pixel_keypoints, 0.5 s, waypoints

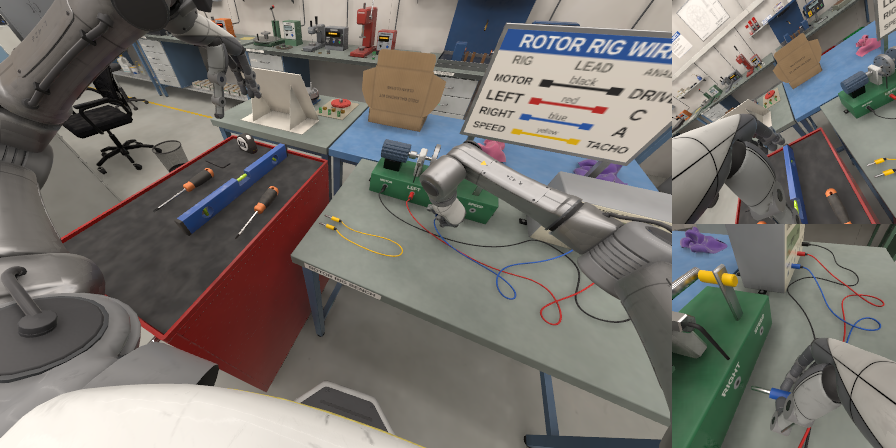R 331 -30 733, -7 14 99, 81 58 -2, 1, tips 18 39 122, 19 63 123, 7 49 67, -11 47 60. L -205 -262 476, 0 67 74, -28 71 -65, 104, tips 9 10 133, 25 -112 135, 6 -113 135, -11 -113 131. Base. Camera 565, 0 -67 -74

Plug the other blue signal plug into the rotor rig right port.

R622470509599481507601484508t501509497i502490495m500500500r500500500 L381204500 B500500500
